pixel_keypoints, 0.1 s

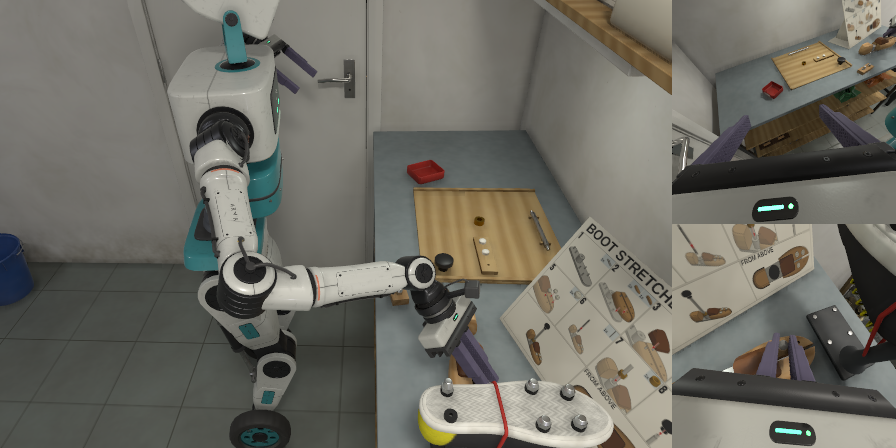R 286 297 885, 57 81 16, -56 52 -65, 17. L -101 -450 1467, 78 62 12, -36 59 -73, 128. Base. Camera 843, -4 -80 -60

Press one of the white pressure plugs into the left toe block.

R616664506651732500647743513 L437247499457298499476272499 B500500500
